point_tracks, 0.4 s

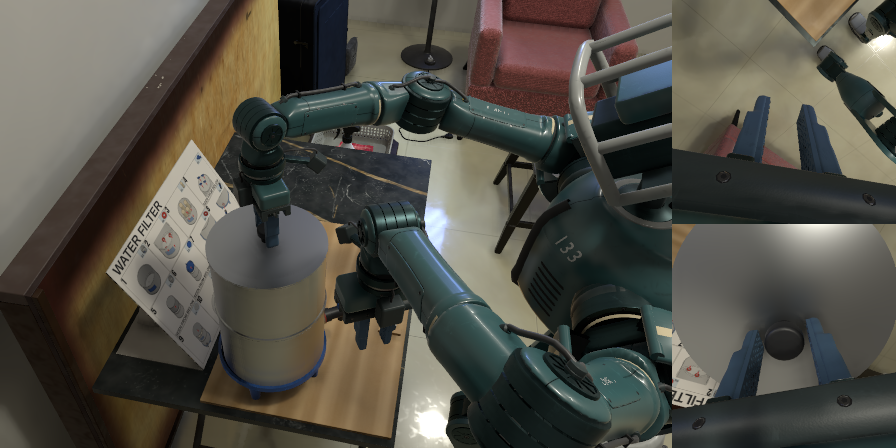R -114 10 1001, -3 73 68, 41 63 -66, 39. L 53 159 858, -5 74 67, 95 -18 26, 26. Base. Camera 1836, 3 -73 -69
0: (262.1, 172.2, 0.919)
1: (260.0, 218.1, 1.021)
2: (272.0, 241.0, 0.982)
10: (380.9, 277.9, 0.777)
11: (387.4, 331.9, 0.864)
12: (357.3, 339.1, 0.852)
base: (0.000, 0.000, 0.000)

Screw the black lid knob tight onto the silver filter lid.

0: (262.1, 172.4, 0.918)
1: (247.9, 226.4, 1.004)
2: (282.8, 231.8, 0.998)
10: (381.0, 277.8, 0.777)
11: (387.4, 331.7, 0.864)
12: (357.4, 338.9, 0.852)
